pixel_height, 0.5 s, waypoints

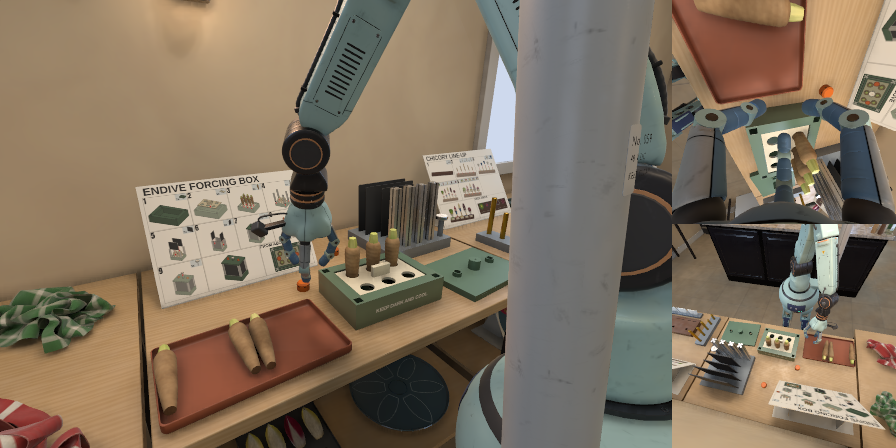R -57 298 593, -5 96 27, 4 -27 96, 48, tips 0 -32 147, 27 16 147, -27 16 147. Base. Camera 449, 0 34 94, 100 0 0

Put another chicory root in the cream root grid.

R259311107457449501499t500500500i499500500m500500500
